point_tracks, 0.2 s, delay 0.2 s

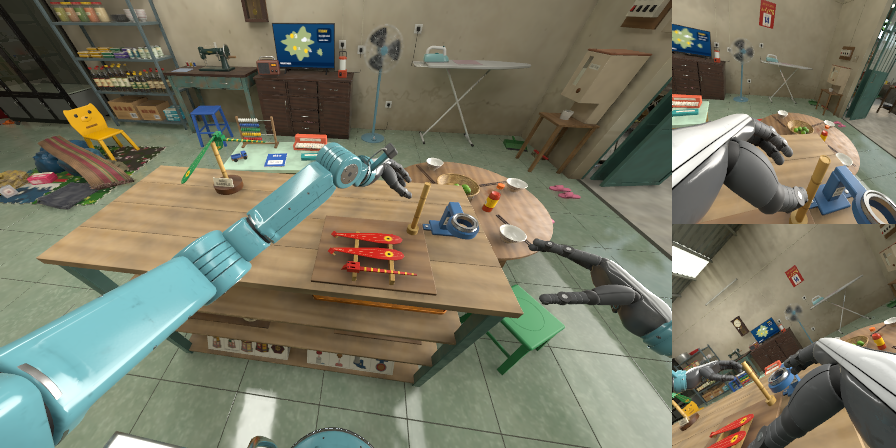R 370 82 399, -88 -14 44, 41 -70 59, 96, tips 15 -12 123, 21 106 124, 4 106 125. L 175 -93 565, 78 50 38, -10 69 -72, 42, tips 15 -18 124, 24 -75 125, 6 -75 125. Base. Head 9 44. Camera 488, 0 -72 -70
0: (644.1, 287.0, 0.345)
1: (548.0, 298.0, 0.365)
2: (538.9, 244.3, 0.433)
3: (0.015, -0.012, 0.123)
4: (0.021, 0.106, 0.124)
5: (0.004, 0.106, 0.125)
10: (370.4, 156.9, 0.519)
11: (406.2, 193.3, 0.543)
12: (403.1, 179.3, 0.587)
13: (0.015, -0.018, 0.124)
14: (0.024, -0.075, 0.125)
15: (0.006, -0.075, 0.125)
base: (0.000, 0.000, 0.000)
head: (0.156, 0.769)

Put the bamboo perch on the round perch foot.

10: (384.2, 170.9, 0.538)
11: (417.7, 203.8, 0.567)
12: (414.7, 192.3, 0.601)
13: (0.015, -0.026, 0.124)
14: (0.024, -0.069, 0.125)
15: (0.006, -0.070, 0.125)
